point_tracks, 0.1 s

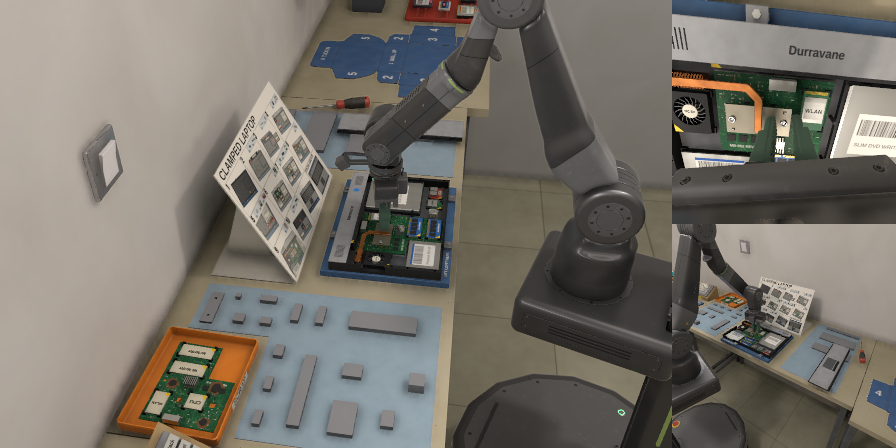R 103 -8 1494, 3 80 61, 0 -61 80, 17. Base. Camera 1744, -2 -80 -60
0: (384.3, 172.0, 1.421)
1: (383.8, 224.7, 1.479)
2: (382.8, 214.3, 1.508)
base: (0.000, 0.000, 0.000)

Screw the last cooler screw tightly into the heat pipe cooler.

0: (384.3, 171.4, 1.420)
1: (387.1, 223.7, 1.479)
2: (379.7, 214.2, 1.507)
